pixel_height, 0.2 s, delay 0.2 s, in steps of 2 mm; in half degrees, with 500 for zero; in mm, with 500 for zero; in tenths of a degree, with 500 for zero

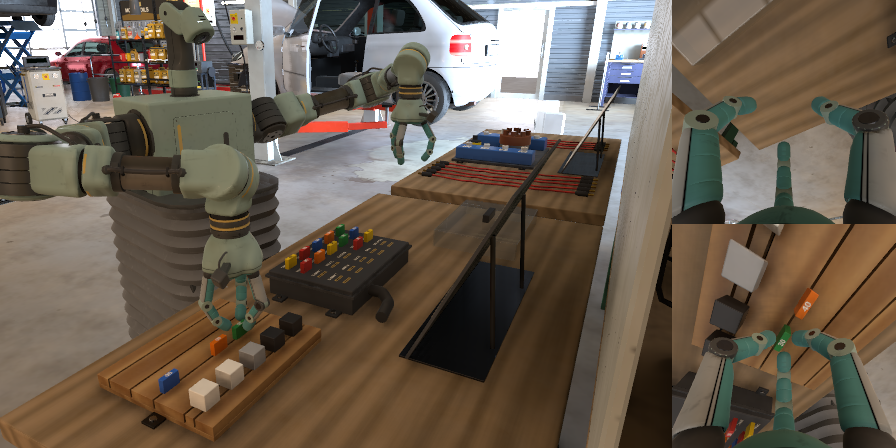R -161 422 715, 0 100 0, -87 0 50, 22, tips 0 -19 146, 17 9 146, -16 9 147. L 187 293 1321, 0 100 0, -49 0 -87, 71, tips 0 43 146, 37 -22 146, -37 -22 146. Base. Camera 1334, 0 34 94, 100 1 0

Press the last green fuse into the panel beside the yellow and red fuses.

R237323451500500500485t500507500i493497500m508495500 L407155521500500500501i500500500m500500500 B500500500
